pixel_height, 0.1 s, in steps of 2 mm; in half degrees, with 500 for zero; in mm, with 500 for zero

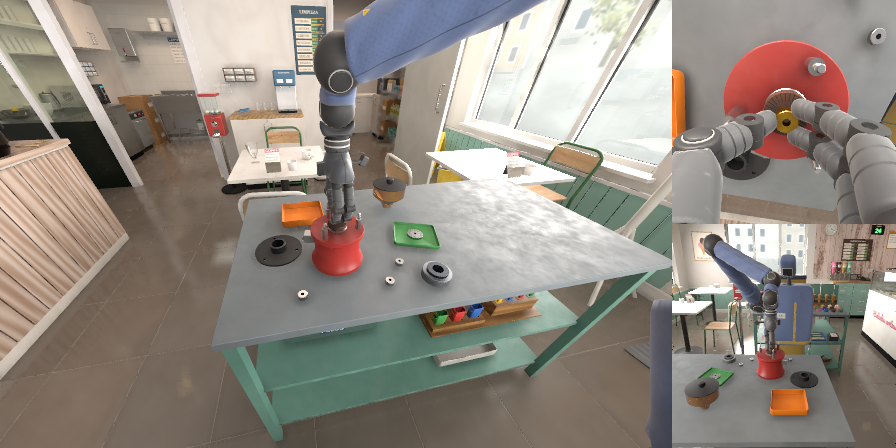R 2 332 529, 0 100 0, 35 0 -94, 11, tips 0 -18 176, 15 16 178, -15 15 177. Camera 1335, 0 57 82, 100 0 0

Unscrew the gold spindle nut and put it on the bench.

R336213502500452500489t500513495i500489496m500492497
